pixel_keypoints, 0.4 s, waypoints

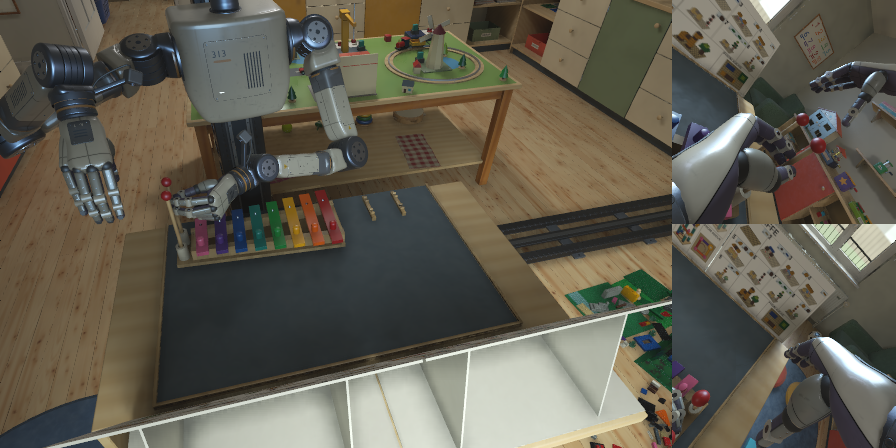R -397 -53 767, 0 75 66, 38 61 -69, 96, tips 15 -12 123, 21 106 124, 4 106 125, -13 107 122, -28 104 102. L -349 -50 928, -97 17 -18, -25 -63 73, 5, tips 14 -37 125, 24 -57 126, 6 -57 126, -10 -43 56, -22 -42 50. Base. Camera 720, 0 -75 -66

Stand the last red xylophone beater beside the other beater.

R254366500 L395453500340455508339474491t501511500i500490500m500491500r500501504l500501503 B500500500
